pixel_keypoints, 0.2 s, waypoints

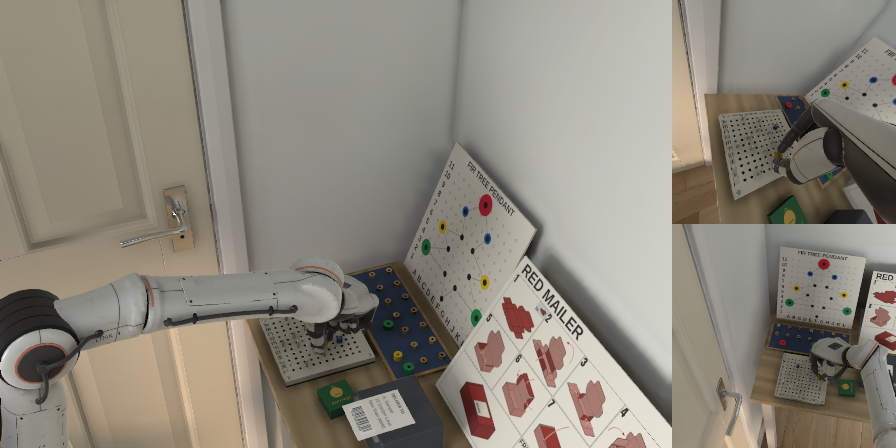R -19 212 1537, -9 75 65, 43 -56 71, 2, tips 22 49 177, 22 82 179, 9 62 97, -14 59 86, -30 57 78. Base. Camera 1169, -2 -79 -61

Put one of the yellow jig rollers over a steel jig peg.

R494604501487677502491668500t500505499i500496499m500500500r500500501l500500501 B500500500
